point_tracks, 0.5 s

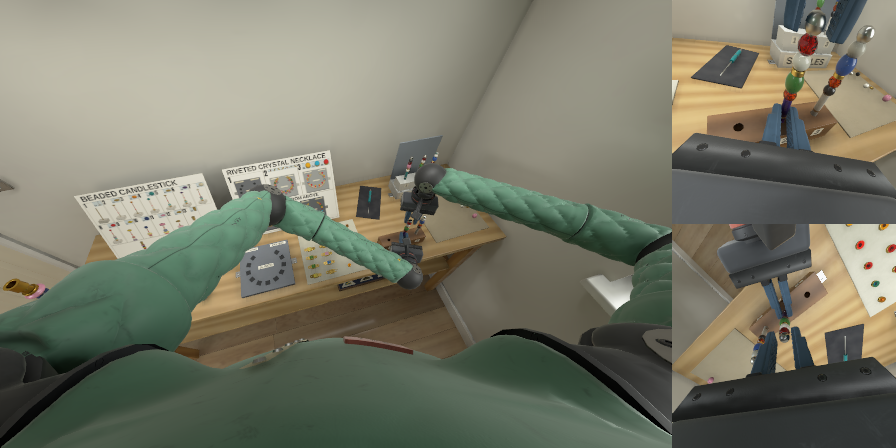R 275 -14 822, 1 56 83, -98 -16 12, 21. L 273 49 901, 17 -58 80, 98 14 -10, 10. Base. Camera 846, 0 -56 -83
0: (419.9, 197.7, 0.722)
1: (415.6, 220.0, 0.819)
2: (404.2, 218.2, 0.824)
10: (405.2, 256.0, 0.806)
11: (406.5, 235.6, 0.900)
12: (399.0, 234.5, 0.903)
base: (0.000, 0.000, 0.000)

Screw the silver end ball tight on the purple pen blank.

0: (420.1, 197.8, 0.723)
1: (412.1, 222.3, 0.814)
2: (407.7, 216.3, 0.829)
10: (405.3, 256.0, 0.806)
11: (405.4, 235.4, 0.900)
12: (400.2, 234.7, 0.902)
